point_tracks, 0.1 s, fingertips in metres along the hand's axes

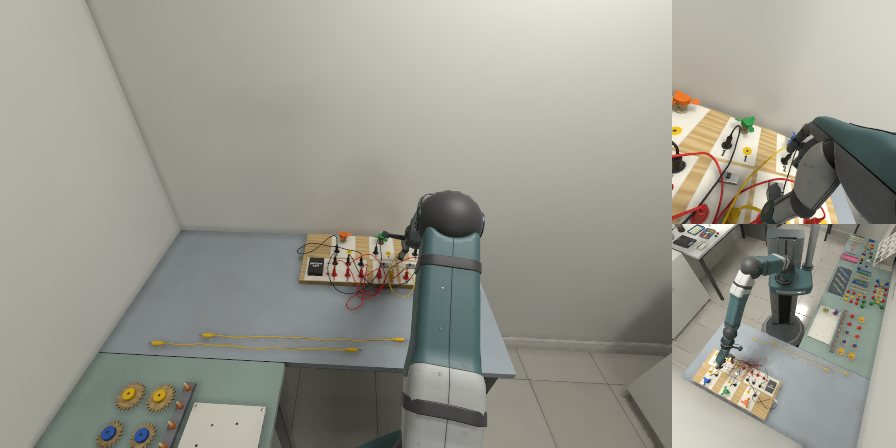R 229 87 1065, -15 66 74, 42 -63 65, 34, tips 15 13 109, 15 80 110, 6 44 74. Base. Camera 873, 0 -77 -63
0: (413.7, 225.5, 0.977)
1: (399.7, 254.0, 1.047)
2: (404.1, 243.2, 1.083)
3 thumb: (0.015, 0.013, 0.109)
4 index: (0.015, 0.080, 0.110)
5 middle: (0.006, 0.044, 0.074)
base: (0.000, 0.000, 0.000)

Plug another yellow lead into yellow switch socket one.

0: (395.9, 233.7, 0.954)
1: (380.1, 260.9, 1.026)
2: (385.3, 249.6, 1.062)
3 thumb: (0.015, 0.012, 0.110)
4 index: (0.015, 0.081, 0.111)
